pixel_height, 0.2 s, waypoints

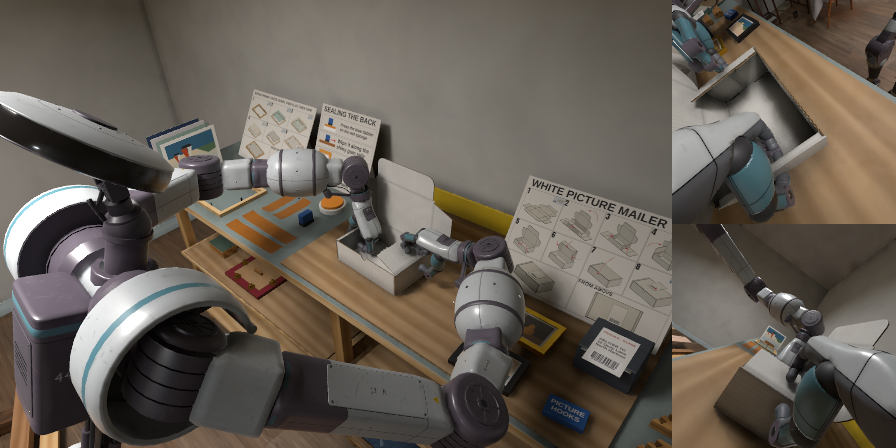R 142 857 1037, -41 81 43, -56 -59 58, 23, tips 24 27 133, 25 87 133, 8 54 93. L -9 919 1208, -25 91 32, -57 -41 71, 2, tips 24 -40 134, 28 -68 131, 8 -56 79. Base. Camera 938, -5 57 82, 100 9 0

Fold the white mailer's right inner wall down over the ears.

R411260075497499497502t500500500i499504502m500500500 L358246011501500501498t503477488i502512495m500500500 B500500500
